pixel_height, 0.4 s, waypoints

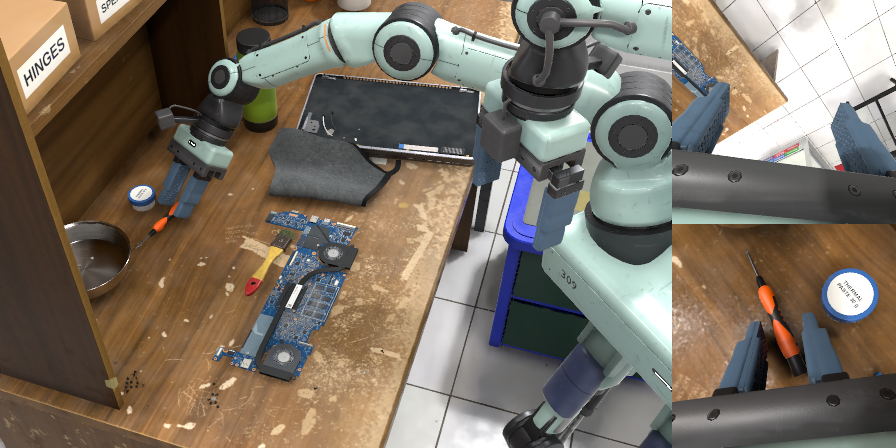R -269 904 973, -47 77 -44, -69 0 73, 34. L 176 548 589, 0 100 0, 44 0 -90, 94. Camera 925, 0 70 71, 100 1 0

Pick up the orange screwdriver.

R175204018500500500500 L516202377
